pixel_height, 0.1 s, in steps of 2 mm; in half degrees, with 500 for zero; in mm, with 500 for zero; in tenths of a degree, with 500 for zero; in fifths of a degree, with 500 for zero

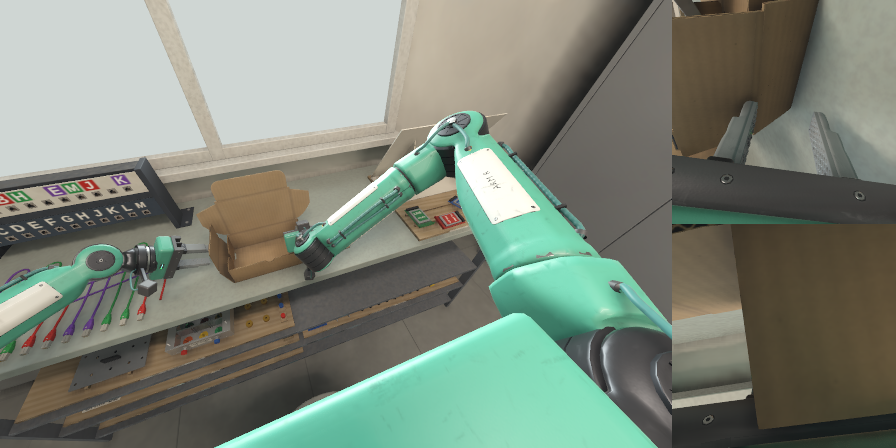R -112 509 487, -31 49 82, -94 -1 -35, 2. L -354 500 376, 63 57 52, -56 80 -20, 46. Base. Head -20 45. Camera 1355, 0 71 71, 100 0 0

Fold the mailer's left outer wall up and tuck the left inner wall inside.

R299229420500500500498 L213248435503490520496 B500500500
